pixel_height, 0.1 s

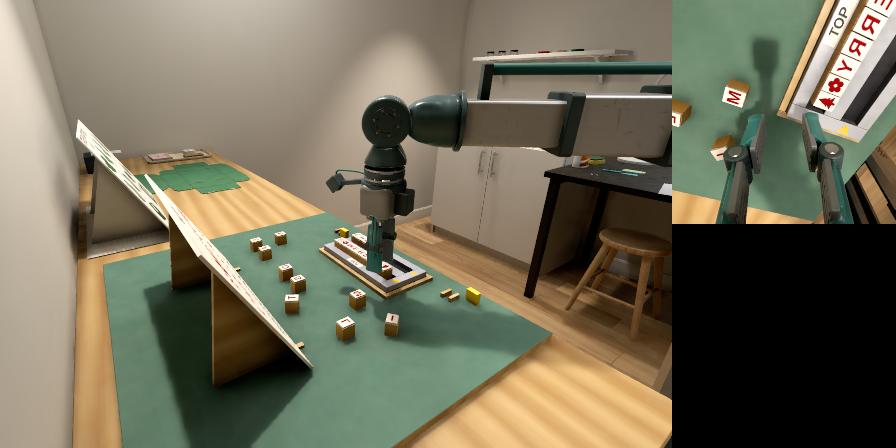R 74 284 539, 0 100 1, 54 0 84, 32. Base. Camera 370, 0 38 93, 100 1 0

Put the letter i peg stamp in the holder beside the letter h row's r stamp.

R387289072499475500500 B500500500
